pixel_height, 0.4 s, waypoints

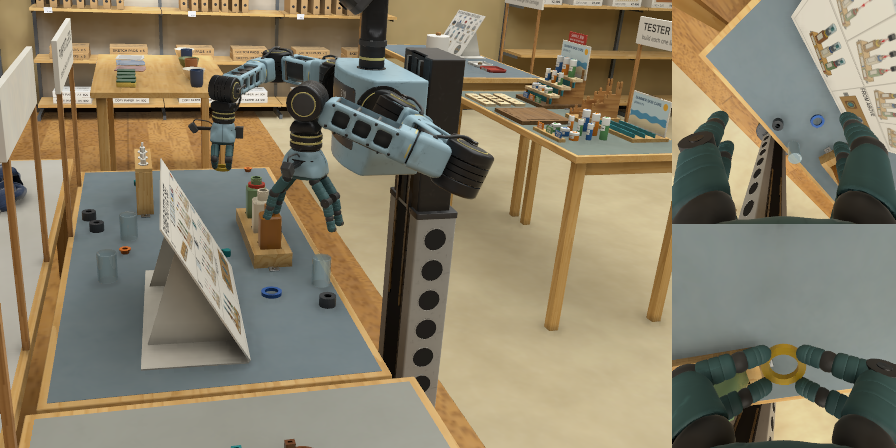R -278 605 1969, -3 100 0, -8 0 100, 21, tips 19 -19 109, 19 18 109, -19 19 109, -19 -19 109. L -37 499 1352, 0 100 -1, -93 0 38, 112, tips 19 66 131, 19 -66 131, -19 -66 131, -19 66 131. Base. Camera 728, 2 35 94, 100 -5 0

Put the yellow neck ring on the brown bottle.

R243170171500490499485t500503499i500496498m500495497r500504498 L302215229500500500500 B500500500
